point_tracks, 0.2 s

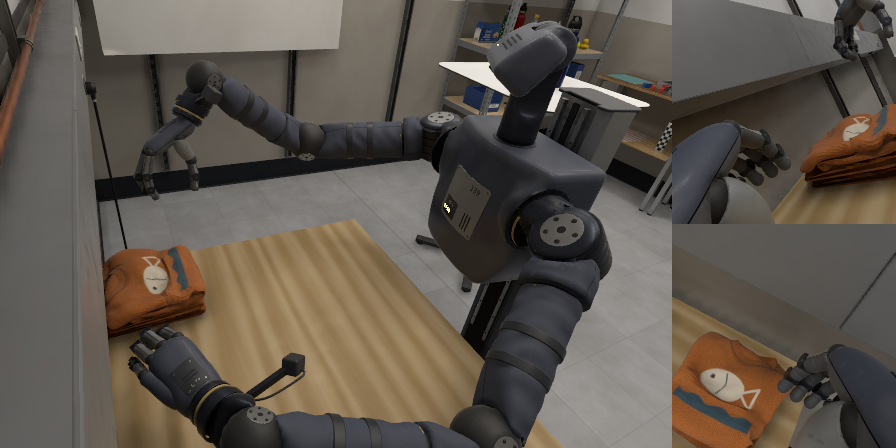R -320 -70 825, 9 94 34, -85 25 -46, 60, tips 15 9 125, 21 84 126, 4 83 125, -12 84 122, -27 85 109. L -245 204 631, -51 25 82, 58 80 12, 58, tips 15 -10 124, 21 -82 125, 4 -84 125, -13 -83 121, -27 -83 111. Base. Camera 637, 11 -83 -55
0: (158.7, 125.9, 0.785)
1: (193.4, 183.4, 0.844)
2: (151.8, 191.9, 0.807)
3: (0.015, 0.009, 0.125)
4: (0.021, 0.084, 0.126)
5: (0.004, 0.083, 0.125)
6: (-0.012, 0.084, 0.122)
7: (-0.027, 0.085, 0.109)
10: (190.7, 359.4, 0.533)
11: (188.6, 377.6, 0.636)
12: (156.1, 338.0, 0.626)
13: (0.015, -0.010, 0.124)
14: (0.021, -0.082, 0.125)
15: (0.004, -0.084, 0.125)
16: (-0.013, -0.083, 0.121)
17: (-0.027, -0.083, 0.111)
base: (0.000, 0.000, 0.000)

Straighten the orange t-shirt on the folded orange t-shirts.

0: (164.7, 128.6, 0.792)
1: (192.6, 187.3, 0.846)
2: (158.7, 193.1, 0.814)
3: (0.015, 0.015, 0.125)
4: (0.021, 0.076, 0.126)
5: (0.004, 0.076, 0.125)
6: (-0.012, 0.077, 0.122)
7: (-0.027, 0.080, 0.109)
10: (200.6, 336.3, 0.544)
11: (195.6, 358.4, 0.644)
12: (165.5, 328.9, 0.636)
13: (0.015, -0.017, 0.124)
14: (0.021, -0.078, 0.125)
15: (0.004, -0.076, 0.125)
16: (-0.013, -0.078, 0.121)
17: (-0.027, -0.079, 0.109)
